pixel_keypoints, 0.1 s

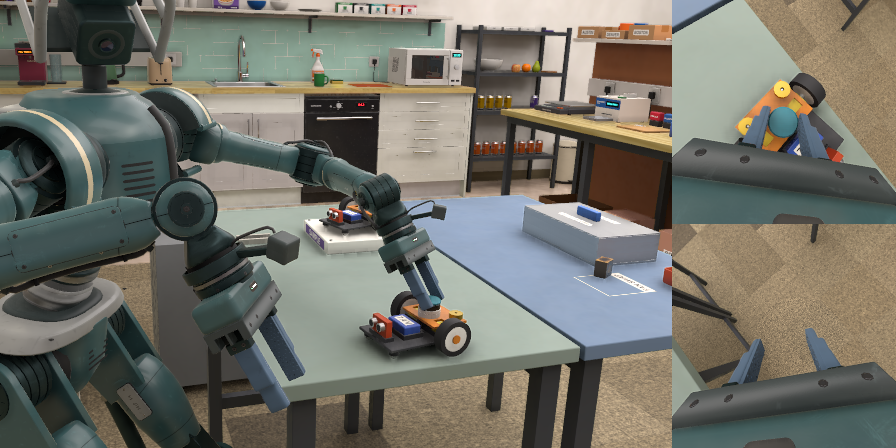R -54 166 735, 47 87 15, -19 26 -95, 58. L 169 133 1249, 44 90 -6, -54 21 -82, 38. Base. Camera 535, 3 -96 -27

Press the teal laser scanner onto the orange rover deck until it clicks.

R393590500459711500440764500 L564540504586637509598624502 B500500500
